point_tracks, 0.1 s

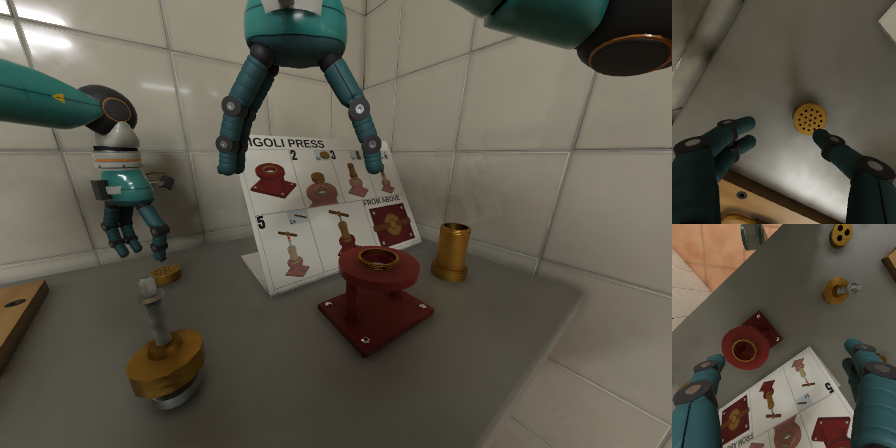R -35 -67 233, 0 96 29, -100 0 0, 126, tips 0 -75 146, 12 74 147, -12 74 147. L -361 48 420, -1 95 30, 95 10 -30, 63, tips 0 41 146, 12 -39 147, -12 -39 147. Base. Head 0 17. Camera 229, 0 -96 -30
0: (294.9, 16.9, 0.198)
1: (371.7, 158.2, 0.232)
2: (231.1, 158.7, 0.233)
3: (0.000, -0.075, 0.146)
4: (0.012, 0.074, 0.147)
5: (-0.012, 0.074, 0.147)
10: (125.4, 184.2, 0.384)
11: (158.4, 251.7, 0.408)
12: (127.9, 245.7, 0.432)
13: (0.000, 0.041, 0.146)
14: (0.012, -0.039, 0.147)
15: (-0.012, -0.039, 0.147)
base: (0.000, 0.000, 0.000)
head: (0.000, 0.301)

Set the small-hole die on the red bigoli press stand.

0: (295.2, 16.9, 0.198)
1: (371.8, 158.2, 0.233)
2: (231.3, 158.6, 0.233)
10: (127.3, 183.0, 0.384)
11: (160.3, 250.6, 0.407)
12: (129.8, 244.8, 0.432)
13: (0.000, 0.040, 0.146)
head: (0.001, 0.301)
